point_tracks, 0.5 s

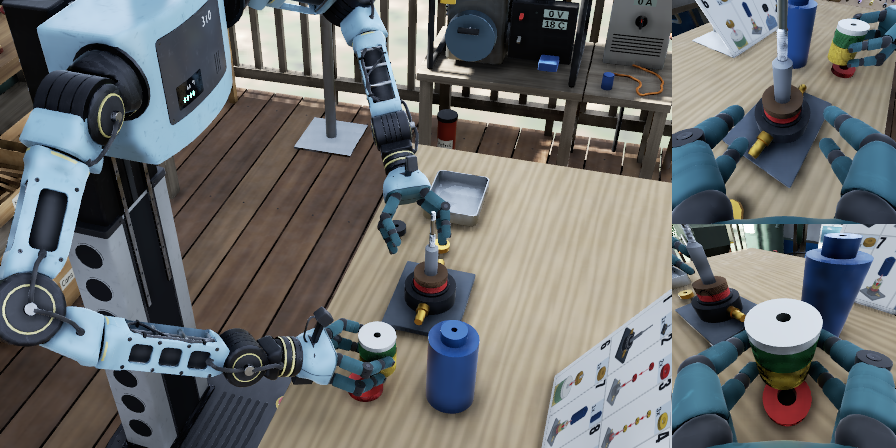R 58 205 1269, 89 6 45, 34 57 -75, 51, tips 18 -33 131, 19 34 131, -19 32 131, -19 -33 131. L 148 27 1443, 20 91 -36, -98 16 -14, 74, tips 18 45 131, 19 -45 131, -19 -45 131, -19 46 131. Base. Camera 1017, -4 -78 -62
0: (302.3, 355.4, 1.216)
1: (364.1, 338.8, 1.296)
2: (380.9, 370.3, 1.243)
3: (0.018, -0.033, 0.131)
4: (0.019, 0.034, 0.131)
5: (-0.019, 0.032, 0.131)
6: (-0.019, -0.033, 0.131)
10: (402.7, 177.7, 1.486)
11: (392.4, 242.2, 1.436)
12: (443.6, 233.7, 1.449)
13: (0.018, 0.045, 0.131)
14: (0.019, -0.045, 0.131)
15: (-0.019, -0.045, 0.131)
16: (-0.019, 0.046, 0.131)
base: (0.000, 0.000, 0.000)

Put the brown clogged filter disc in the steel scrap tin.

0: (290.5, 373.5, 1.225)
1: (354.1, 359.2, 1.300)
2: (367.0, 384.5, 1.258)
3: (0.018, -0.025, 0.130)
4: (0.019, 0.021, 0.129)
5: (-0.019, 0.021, 0.129)
6: (-0.019, -0.022, 0.129)
10: (411.1, 198.3, 1.447)
11: (400.9, 265.4, 1.398)
12: (453.2, 256.5, 1.411)
13: (0.019, 0.046, 0.131)
14: (0.019, -0.046, 0.131)
15: (-0.019, -0.046, 0.131)
